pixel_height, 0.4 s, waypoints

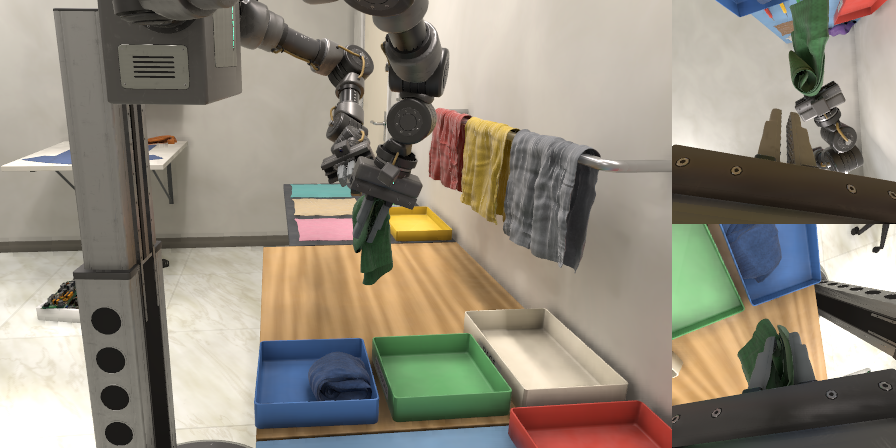R 52 283 932, -34 94 9, -94 -34 -7, 14. L 24 230 1134, -6 18 -98, 90 -42 -13, 8. Base. Camera 537, 0 28 96, 100 -1 0

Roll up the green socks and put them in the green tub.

R389258227493491495495 L346178307500500500501 B500500500
